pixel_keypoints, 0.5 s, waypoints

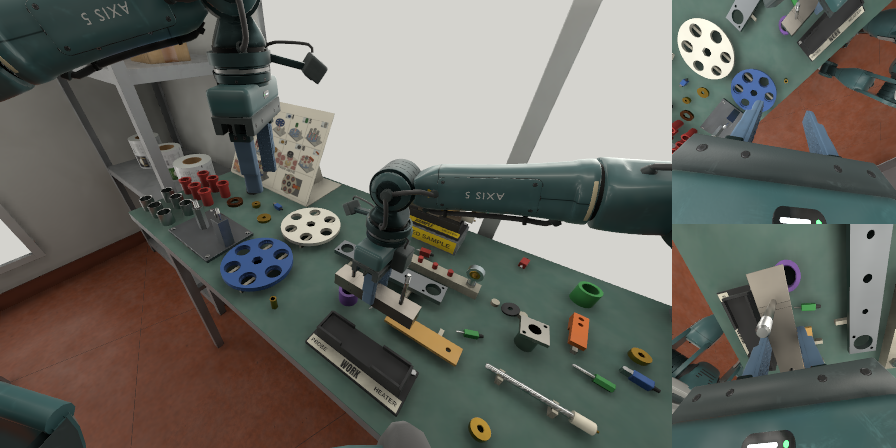R 72 120 485, -6 84 55, 62 -40 68, 36. L -109 -75 390, 0 80 60, -10 60 -79, 56. Base. Camera 481, 0 -80 -60

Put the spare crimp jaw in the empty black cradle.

R547515488536595529543586478 L408286499 B500500500
